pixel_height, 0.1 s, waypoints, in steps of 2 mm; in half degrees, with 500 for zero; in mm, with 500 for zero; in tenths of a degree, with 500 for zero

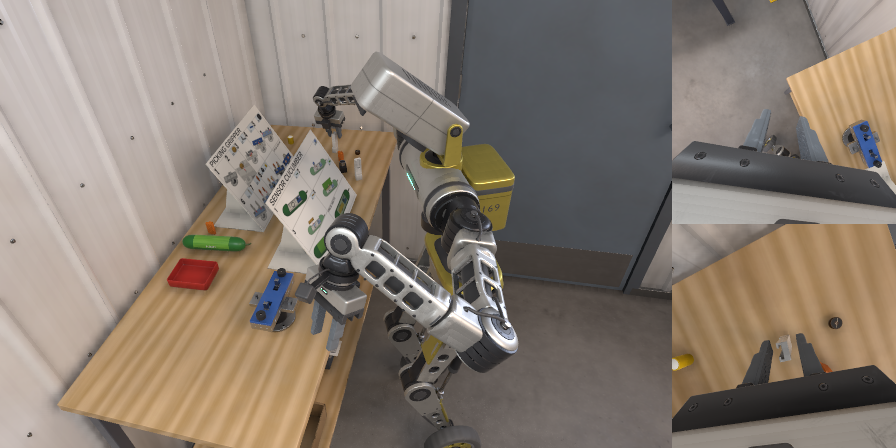R -75 960 1750, 15 94 31, 90 0 -43, 34. L -72 700 537, -25 95 -21, -62 1 79, 37. Base. Camera 1883, -5 63 77, 100 7 0

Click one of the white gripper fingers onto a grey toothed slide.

R334140445500499499500 L324334591501501500500 B500500500
